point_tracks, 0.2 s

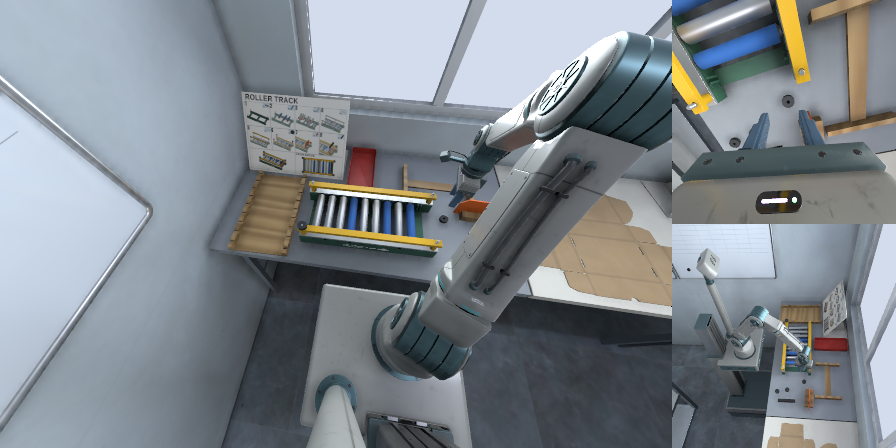R 390 -86 743, 0 53 85, 33 -80 50, 42. Base. Camera 731, 0 -52 -85
0: (471.3, 170.7, 0.642)
1: (451.9, 204.1, 0.728)
2: (453.3, 190.2, 0.759)
base: (0.000, 0.000, 0.000)

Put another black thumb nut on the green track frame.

0: (472.9, 174.6, 0.657)
1: (454.5, 206.9, 0.743)
2: (454.7, 192.7, 0.775)
